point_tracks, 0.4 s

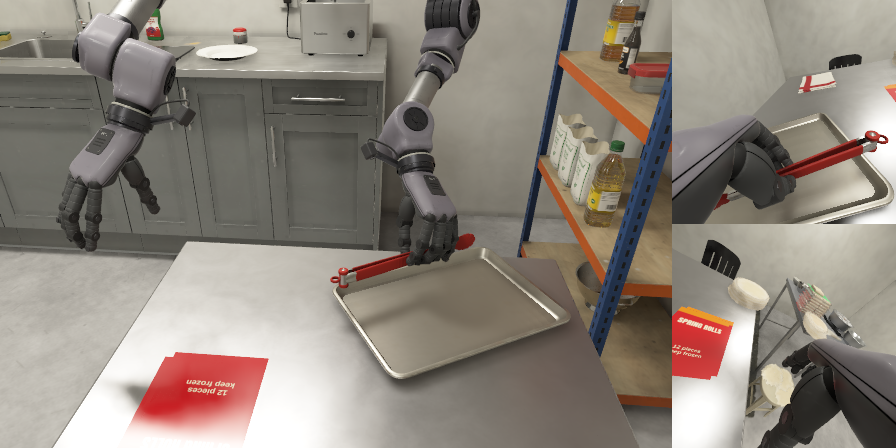R -314 -1 772, 1 86 50, -55 42 -72, 96, tips 15 -12 123, 26 105 124, 5 106 125, -16 106 122, -40 102 103. L 123 52 872, -23 94 26, -53 -35 77, 6, tips 15 -36 123, 21 -56 125, 5 -57 123, -12 -60 121, -34 -76 110. Base. Camera 554, -1 -86 -50
0: (101.0, 145.1, 0.712)
1: (152.1, 206.3, 0.814)
2: (84.8, 239.9, 0.730)
3: (0.015, -0.012, 0.123)
4: (0.026, 0.105, 0.124)
5: (0.005, 0.106, 0.125)
6: (-0.016, 0.106, 0.122)
7: (-0.040, 0.102, 0.103)
10: (429.6, 185.3, 0.841)
11: (404.4, 251.7, 0.882)
12: (414.5, 257.9, 0.862)
13: (0.015, -0.036, 0.123)
14: (0.021, -0.056, 0.125)
15: (0.005, -0.057, 0.123)
16: (-0.012, -0.060, 0.121)
17: (-0.034, -0.076, 0.110)
base: (0.000, 0.000, 0.000)

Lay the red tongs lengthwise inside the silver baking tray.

0: (100.1, 144.9, 0.712)
1: (151.1, 206.1, 0.814)
2: (83.7, 239.6, 0.731)
10: (429.0, 185.1, 0.841)
11: (404.8, 252.1, 0.880)
12: (412.5, 256.9, 0.865)
13: (0.019, -0.061, 0.112)
14: (0.020, -0.038, 0.117)
15: (0.005, -0.046, 0.117)
16: (-0.012, -0.059, 0.120)
17: (-0.035, -0.077, 0.110)
base: (-0.030, 0.091, -0.094)
